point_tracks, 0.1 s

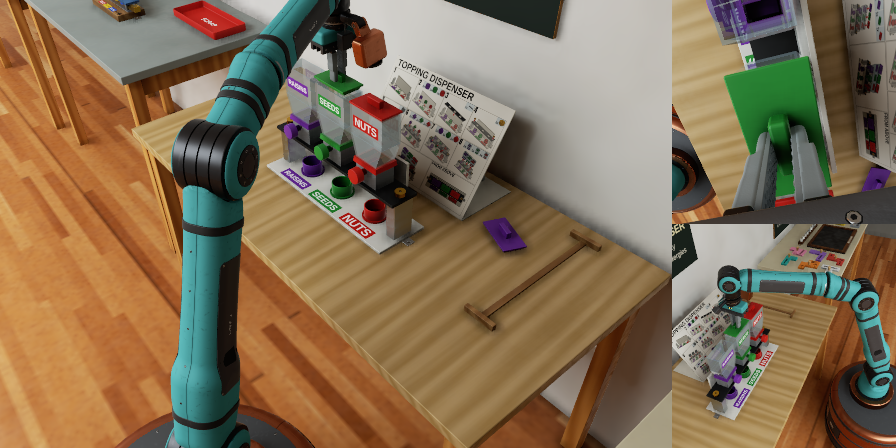R 5 -354 1432, 5 77 64, 79 -42 44, 13. Base. Camera 1000, -4 -77 -64
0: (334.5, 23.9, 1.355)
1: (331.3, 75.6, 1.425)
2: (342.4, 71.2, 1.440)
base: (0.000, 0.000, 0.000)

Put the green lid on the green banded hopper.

0: (334.6, 26.5, 1.358)
1: (333.7, 77.1, 1.431)
2: (340.4, 74.4, 1.440)
